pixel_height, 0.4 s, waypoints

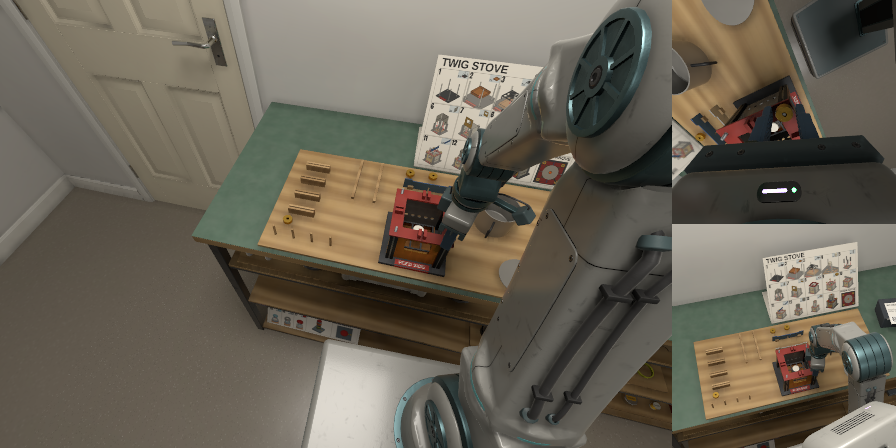R 236 565 372, 1 100 0, -56 1 -83, 33. Camera 710, 0 81 58, 100 0 0

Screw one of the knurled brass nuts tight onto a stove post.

R450236144500395500500
